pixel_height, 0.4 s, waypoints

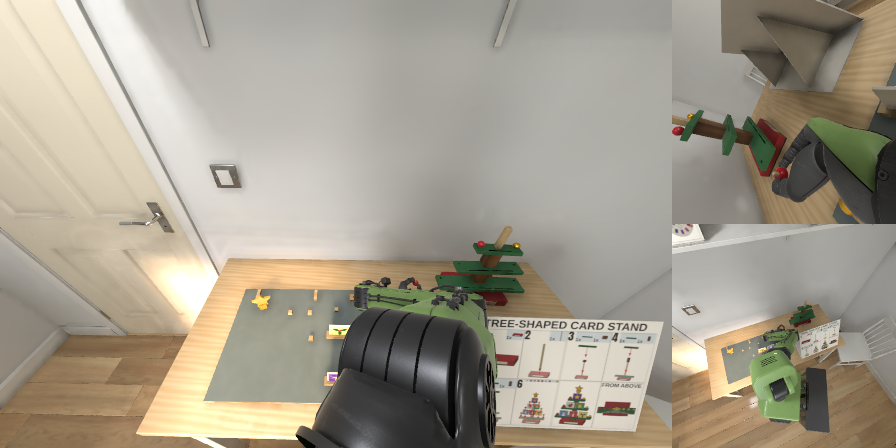R 283 668 488, 61 11 78, 66 47 -58, 7, tips 15 30 125, 15 61 126, 6 45 64, -10 42 58. Base. Head -60 39. Camera 766, 0 63 78, 100 0 0

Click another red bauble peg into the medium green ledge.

R414282111532513511493t500510497i501491497m500500500r500499501 B500500500 E500500
